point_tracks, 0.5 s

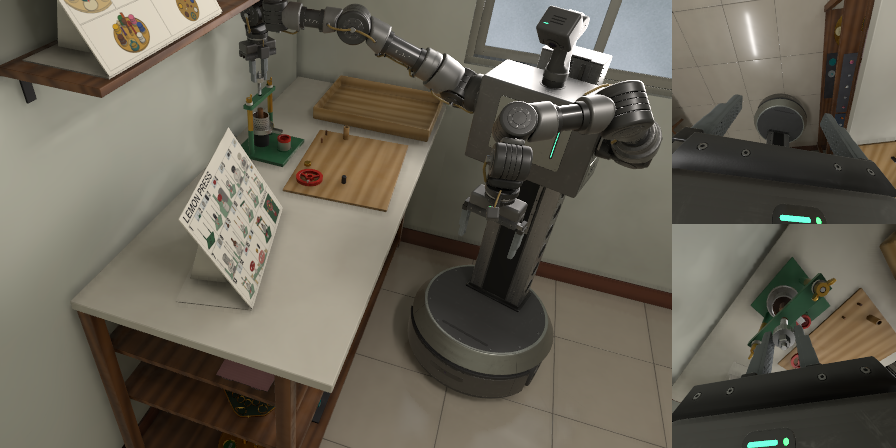R -253 -483 1778, -5 78 62, 78 -36 51, 29. L 339 38 1218, -5 78 62, -79 -41 46, 110. Base. Camera 1001, 5 -78 -62
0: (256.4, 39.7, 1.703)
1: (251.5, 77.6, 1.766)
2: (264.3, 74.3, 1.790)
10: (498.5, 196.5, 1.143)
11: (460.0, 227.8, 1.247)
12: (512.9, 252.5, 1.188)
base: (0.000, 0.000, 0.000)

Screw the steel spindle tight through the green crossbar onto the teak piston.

0: (256.8, 47.3, 1.719)
1: (255.6, 83.6, 1.789)
2: (260.9, 82.2, 1.799)
10: (498.9, 196.3, 1.143)
11: (460.3, 227.6, 1.247)
12: (513.3, 252.3, 1.188)
